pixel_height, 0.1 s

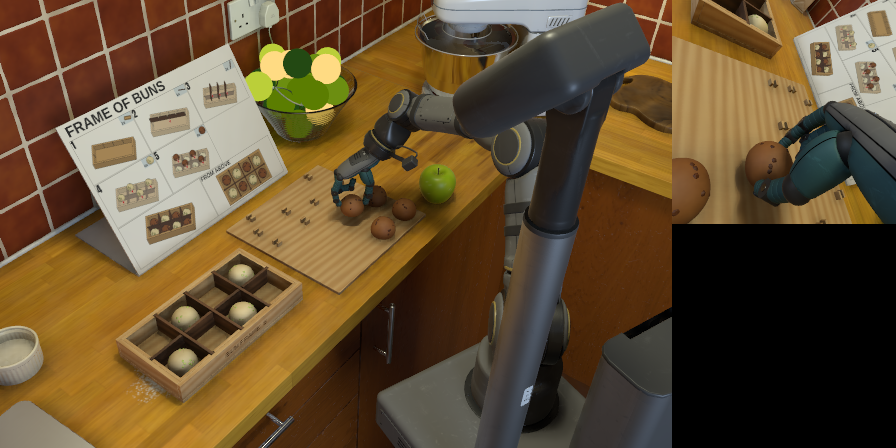R 31 867 1129, 0 100 0, -99 0 -12, 25, tips 13 12 105, 13 64 105, 5 37 57. Base. Camera 927, 0 63 77, 100 0 0

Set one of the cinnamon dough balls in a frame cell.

R332199089500500500485t500504500i500496499m500500500 B500500500
